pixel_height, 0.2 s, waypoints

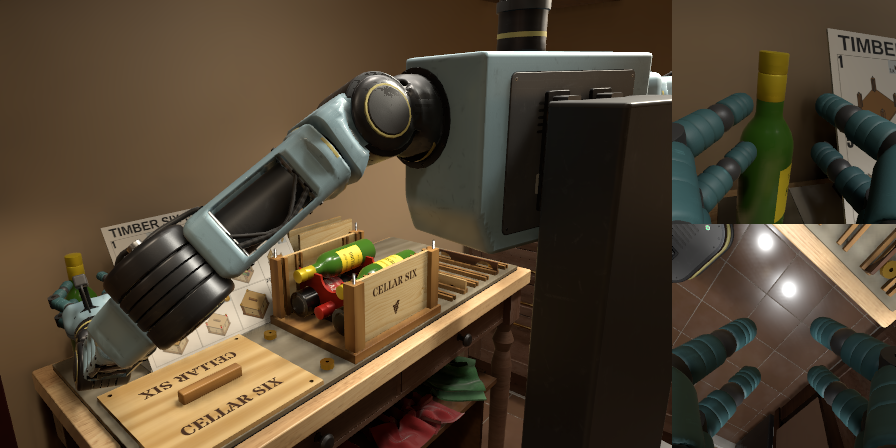R 440 289 1144, 0 100 0, 7 0 100, 32, tips 18 -24 131, 19 24 131, -19 24 131, -19 -24 131. L -447 334 799, -49 -14 86, 87 -10 48, 38, tips 19 27 131, 19 -27 131, -19 -27 131, -19 27 131. Base. Camera 533, -1 27 96, 100 3 0

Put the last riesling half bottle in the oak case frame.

R523204244500500500501t500500500i500500500m500500500r500500500 L074285208500506512501t500499500i500500500m500500500r500500500 B500500500
